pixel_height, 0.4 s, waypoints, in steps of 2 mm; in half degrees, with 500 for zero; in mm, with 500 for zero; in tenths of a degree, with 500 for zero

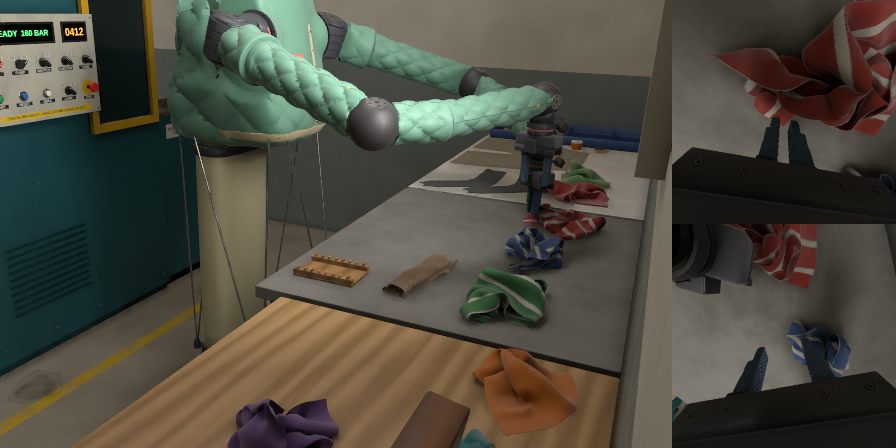R 532 421 1639, 0 100 0, 70 0 -71, 48. L 582 547 1779, -1 100 0, 26 0 -96, 13. Base. Camera 1393, 1 32 95, 100 -2 0

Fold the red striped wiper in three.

R533178486 L532209423500468500500 B500500500
